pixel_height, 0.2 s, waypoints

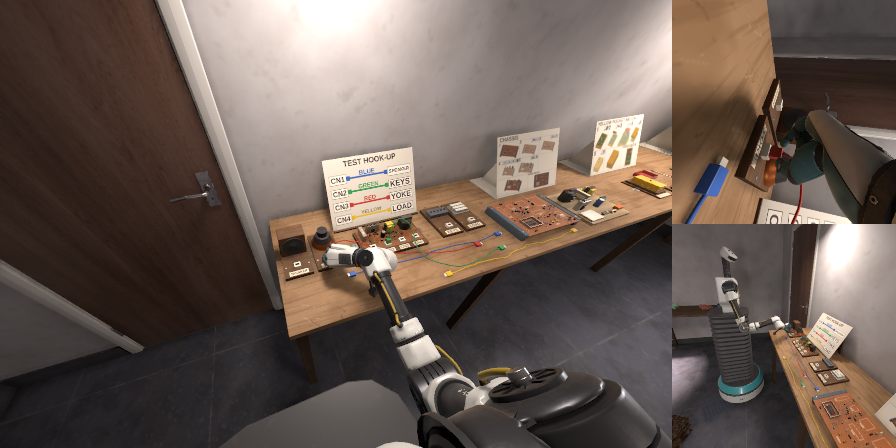R -13 640 517, -25 61 75, -97 -12 -23, 8, tips 11 33 123, 15 67 125, 7 45 63, -10 43 56, -22 41 51. Base. Head -20 42. Camera 694, 0 68 73, 100 0 0

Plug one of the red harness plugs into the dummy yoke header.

R334256075500500500501t501496501i500499500m500499504r500499502l500499502 B500501500 E502497
